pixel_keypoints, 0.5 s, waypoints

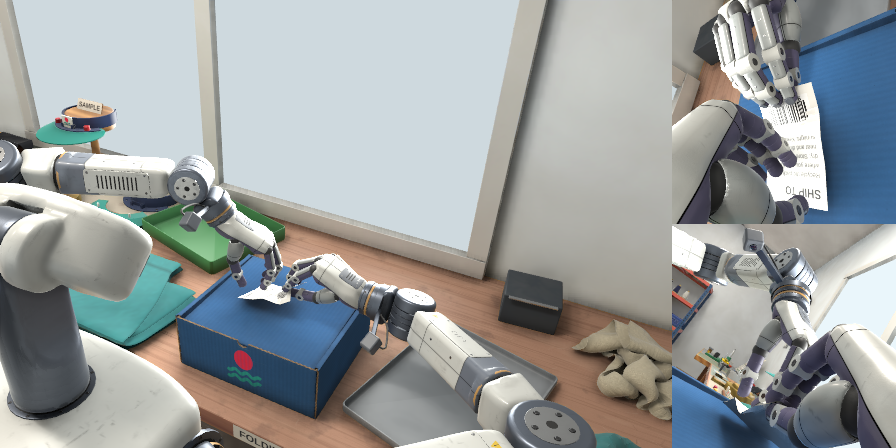R -80 117 964, -80 25 55, -43 -87 -22, 0, tips 16 41 124, 21 52 125, 4 51 124, -13 48 121, -28 50 109. L -156 107 1001, -6 88 48, -100 -5 -3, 24, tips 15 -27 124, 21 -67 125, 4 -66 125, -13 -67 121, -27 -69 109. Camera 739, 6 -87 -48

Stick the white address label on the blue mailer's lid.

R513592506463617506458604506t501506498i499495498m500498499r500500500l500500500 L422526511413607511433607511t500500500i500500500m500500500r500500500l500500500
